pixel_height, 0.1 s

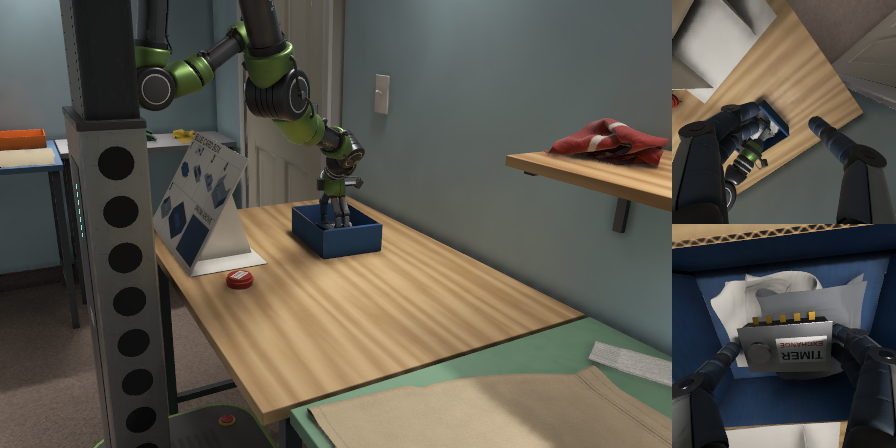R 2 493 1475, 0 100 -1, 41 -1 -91, 99, tips 0 -59 145, 12 58 147, -12 57 147. L -178 200 1634, 0 100 0, 33 0 94, 54, tips 0 36 146, 12 -35 147, -12 -35 146. Base. Camera 537, 1 32 95, 100 -3 0

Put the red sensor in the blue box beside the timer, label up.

R331221052500500500501t500500500i500500500m500500500 L271107337500500500501t500500500m500500500 B500500500
